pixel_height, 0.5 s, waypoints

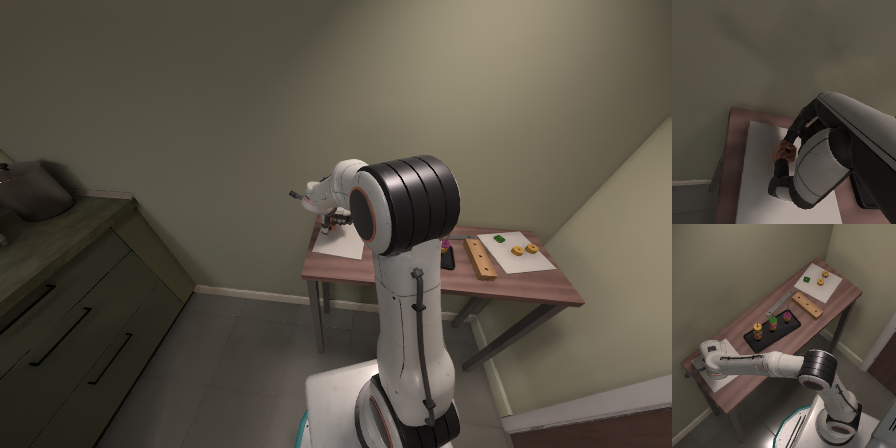R -13 643 662, -7 100 5, 55 0 83, 11, tips 24 43 154, 25 90 156, 9 61 92, -14 58 82, -30 58 74. Base. Camera 682, 0 69 73, 100 0 0

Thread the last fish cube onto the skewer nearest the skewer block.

R355217118499491500489t501504498i501496499m500502498r499502498l500501498 B500500500
